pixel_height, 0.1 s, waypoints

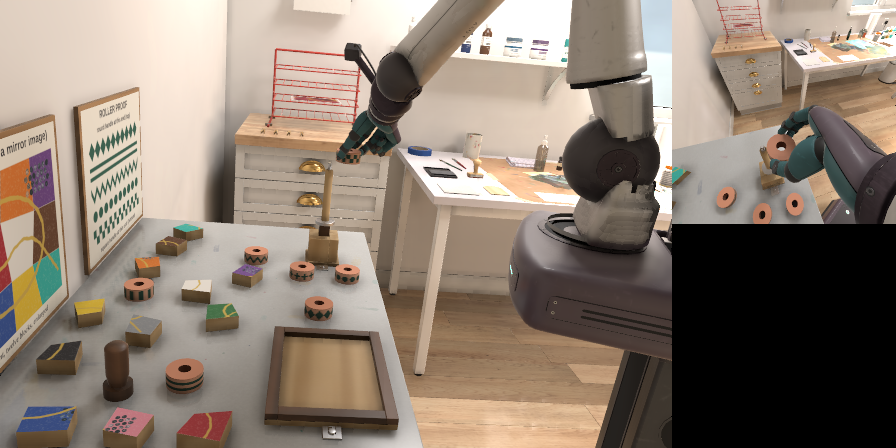R 46 211 1048, -52 81 29, 50 1 87, 39, tips 15 20 124, 23 73 125, 7 75 125, -10 43 56, -22 42 51. Base. Camera 453, 3 33 94, 100 -9 0

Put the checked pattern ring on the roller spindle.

R338149241501502500486t501517497i499491498m500492498r500500500l500500500 B500499500
